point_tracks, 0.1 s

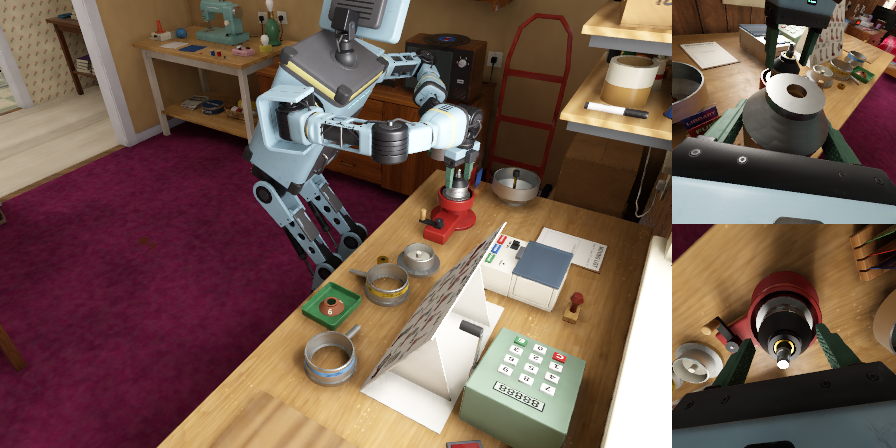R 389 -142 1519, 2 82 58, 78 -37 50, 80. L 371 -256 1657, 9 82 -57, -100 7 -6, 85. Base. Camera 1687, -3 -81 -58
0: (462.0, 144.0, 1.450)
1: (446.7, 183.5, 1.494)
2: (467.1, 173.4, 1.544)
10: (434.5, 125.3, 1.726)
11: (426.8, 150.3, 1.654)
12: (456.5, 148.5, 1.660)
base: (0.000, 0.000, 0.000)

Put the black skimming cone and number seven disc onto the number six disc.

0: (463.3, 132.7, 1.428)
1: (447.9, 173.2, 1.471)
2: (468.2, 163.0, 1.522)
10: (434.4, 125.0, 1.726)
11: (428.9, 149.9, 1.655)
12: (454.3, 148.3, 1.660)
